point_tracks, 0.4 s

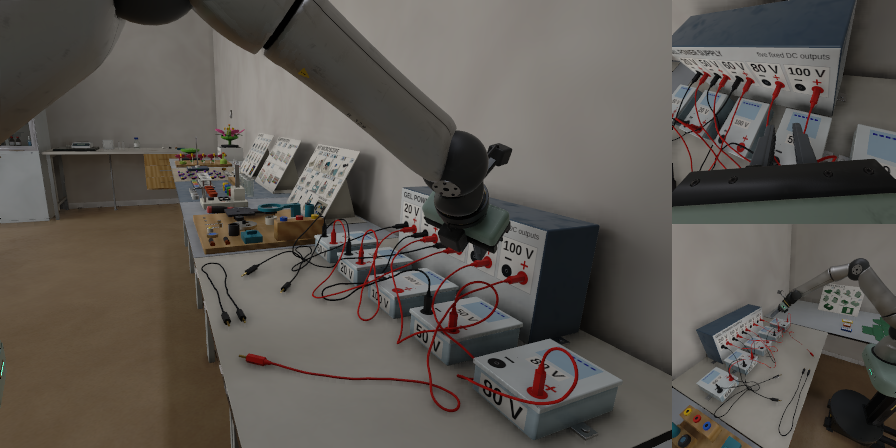R 219 38 652, 36 49 80, 72 39 -57, 22. Base. Camera 375, 3 -97 -25
0: (462.2, 208.2, 0.557)
1: (458.8, 241.2, 0.664)
2: (482.3, 252.1, 0.640)
base: (0.000, 0.000, 0.000)

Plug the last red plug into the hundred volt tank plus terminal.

0: (446.1, 208.4, 0.533)
1: (428.3, 240.9, 0.645)
2: (454.1, 249.4, 0.631)
